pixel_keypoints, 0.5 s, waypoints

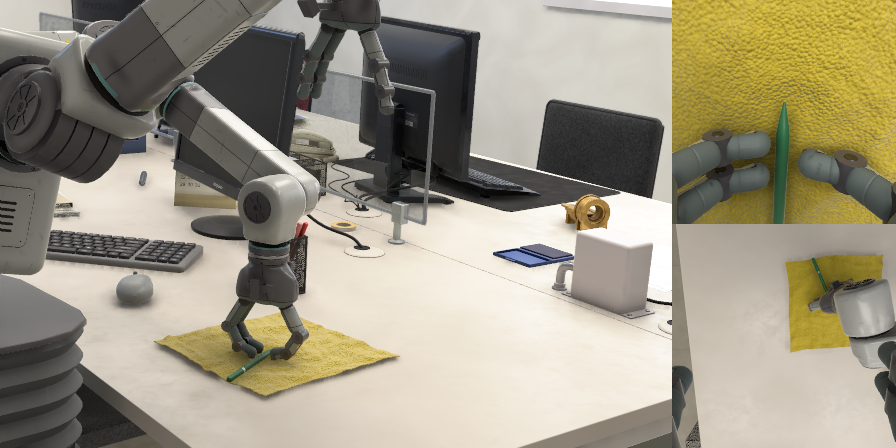R 14 -171 1482, -5 97 24, -68 -21 70, 126, tips 0 -75 146, 12 74 147, -12 74 147. L -105 197 1657, -5 97 25, 92 15 -37, 17, tips 0 18 130, 12 -16 131, -12 -16 131. Camera 603, 5 -97 -24

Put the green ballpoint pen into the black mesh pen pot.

R514169500 L431584501438703501419697500t500499500i500500500m500500500
